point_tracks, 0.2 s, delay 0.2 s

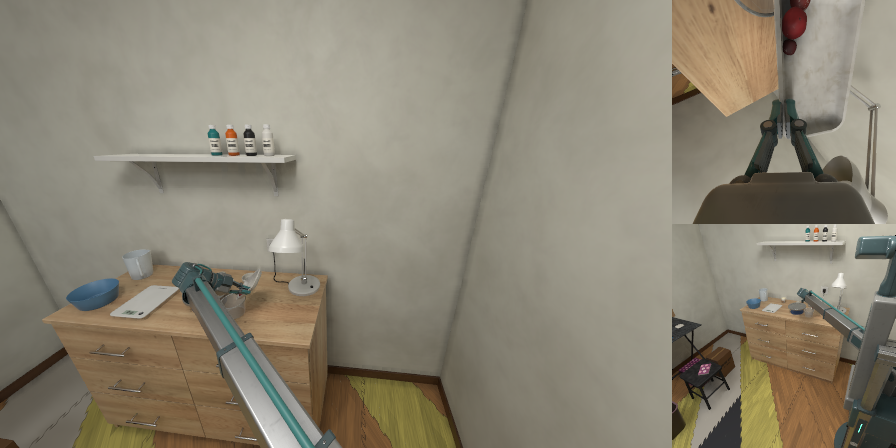R -365 270 912, 59 42 69, -8 -82 57, 2. Base. Camera 738, 0 -94 -35
0: (217.4, 282.4, 0.829)
1: (244.9, 292.1, 0.906)
2: (245.7, 286.8, 0.918)
base: (0.000, 0.000, 0.000)

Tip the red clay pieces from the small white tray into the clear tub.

0: (207.6, 288.4, 0.822)
1: (240.1, 289.7, 0.902)
2: (239.5, 285.0, 0.912)
